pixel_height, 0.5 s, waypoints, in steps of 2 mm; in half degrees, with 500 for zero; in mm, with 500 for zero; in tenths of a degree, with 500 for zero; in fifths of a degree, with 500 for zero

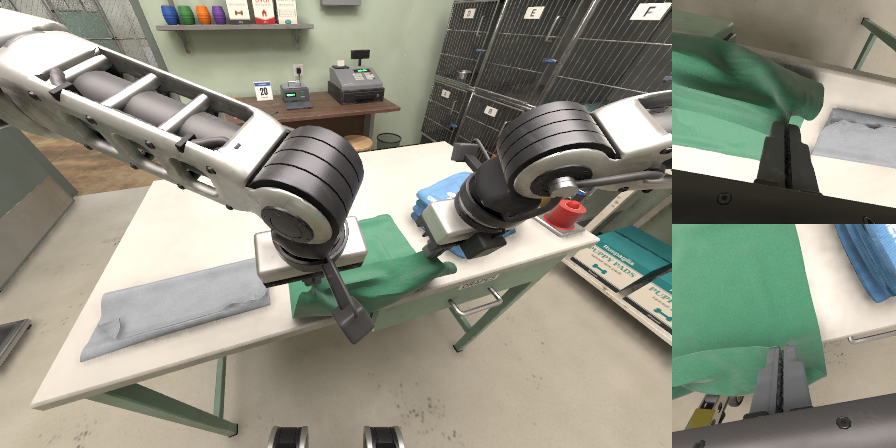R 160 283 242, -8 95 30, 96 0 26, 2. L -35 283 190, -8 95 30, -97 0 -26, 2. Base. Head 0 43. Camera 1243, 0 68 73, 100 0 0

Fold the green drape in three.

R419252463493500498499 L310276462493500498498 B500500500 E500500
